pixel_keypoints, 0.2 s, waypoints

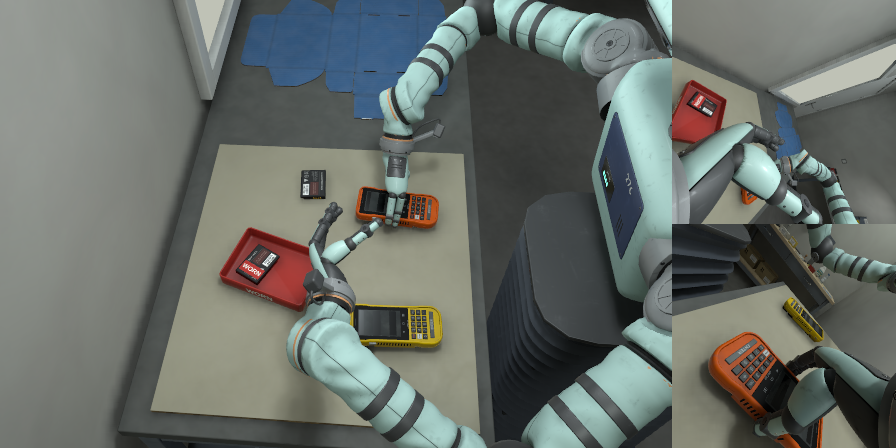R 118 -37 1184, -1 58 82, -15 81 -57, 68, tips 13 1 105, 16 83 106, 3 82 105. L 25 -10 847, 59 -77 23, 59 22 -78, 81, tips 13 11 103, 17 -88 105, 3 -89 106. Base. Camera 981, -3 -58 -81

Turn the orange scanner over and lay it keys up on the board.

R564413502560450498556494505t500505500i500497501m500499500 L466587500t500500500i500500500m500500500 B500500500
